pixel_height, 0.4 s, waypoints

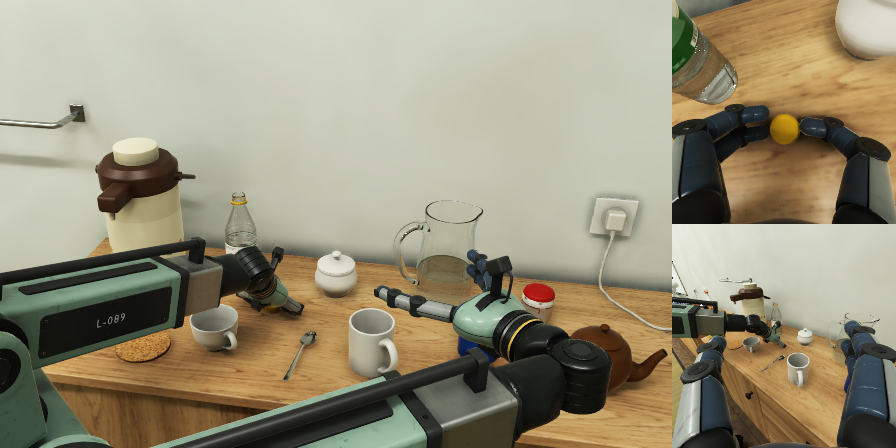R 137 471 752, -49 7 87, 87 -2 50, 126, tips 0 -75 146, 12 74 147, -12 74 147. L -110 772 1127, 9 74 67, 93 18 -33, 30, tips 0 25 129, 12 -22 130, -12 -22 131. Camera 779, 1 46 89, 100 -2 0

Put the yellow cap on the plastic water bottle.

R432278308 L273303006500500501496t500501500i500508500m500502500
